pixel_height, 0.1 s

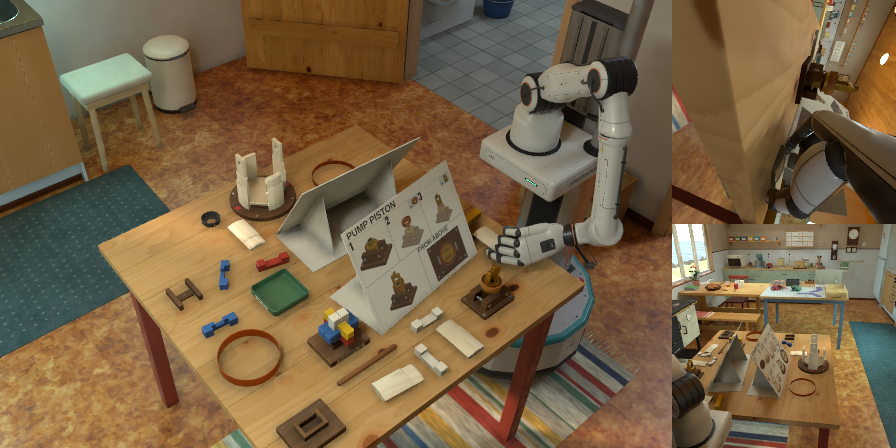R 483 1450 1489, -56 47 68, -78 0 -63, 43, tips 20 22 177, 21 111 179, 9 62 105, -14 57 94, -30 55 85. Base. Camera 1464, 0 68 74, 100 0 0

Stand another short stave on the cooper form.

R500244013500500500494t502506500i500494499m500500500r500501500l500500500 B500500500
